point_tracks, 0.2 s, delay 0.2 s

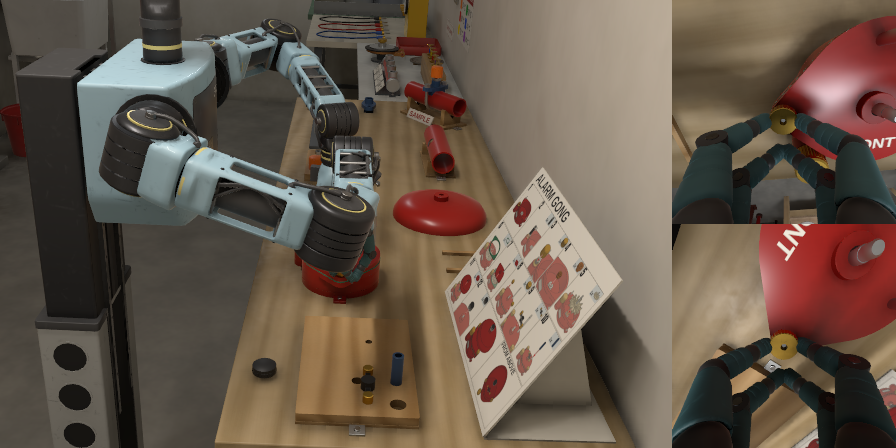R 21 85 1402, -3 91 41, 80 -22 55, 19, tips 18 -17 130, 19 18 130, -19 4 130, -19 -4 130. L -7 0 1584, -4 91 42, -15 41 -90, 19, tips 19 16 129, 19 -18 130, -19 -5 130, -19 4 131. Base. Camera 733, 4 -91 -41
0: (349.0, 209.2, 1.352)
1: (337.8, 272.9, 1.391)
2: (354.8, 267.4, 1.412)
3: (0.018, -0.017, 0.130)
4: (0.019, 0.018, 0.130)
5: (-0.019, 0.004, 0.130)
6: (-0.019, -0.004, 0.130)
10: (334.4, 167.9, 1.534)
11: (330.3, 226.9, 1.567)
12: (333.2, 219.1, 1.601)
13: (0.019, 0.016, 0.129)
14: (0.019, -0.018, 0.130)
15: (-0.019, -0.005, 0.130)
16: (-0.019, 0.004, 0.131)
base: (0.000, 0.000, 0.000)

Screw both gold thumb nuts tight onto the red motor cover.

0: (343.1, 208.6, 1.348)
1: (333.7, 269.6, 1.397)
2: (347.0, 270.0, 1.398)
3: (0.019, 0.015, 0.111)
4: (0.019, -0.029, 0.090)
5: (-0.019, -0.038, 0.087)
6: (-0.019, 0.037, 0.088)
10: (338.0, 165.4, 1.544)
11: (331.5, 221.6, 1.587)
12: (340.1, 218.8, 1.601)
13: (0.019, -0.015, 0.110)
14: (0.019, 0.029, 0.092)
15: (-0.019, 0.039, 0.086)
16: (-0.019, -0.039, 0.085)
